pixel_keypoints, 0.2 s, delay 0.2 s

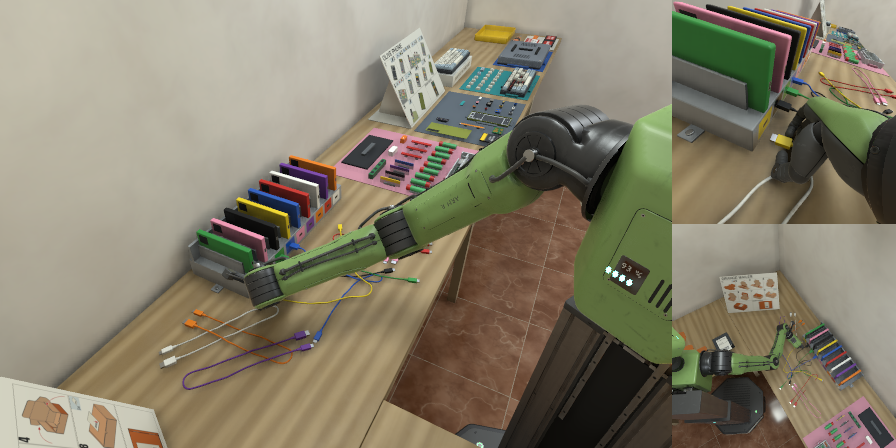R -164 179 1045, -31 64 71, 44 -56 70, 13, tips 18 27 106, 17 67 108, 7 43 74, -10 40 66. Base. Camera 789, -2 -78 -63

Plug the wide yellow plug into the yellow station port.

R440569498428616500434606495t500500500i500499500m500500500r500500500 B500500500
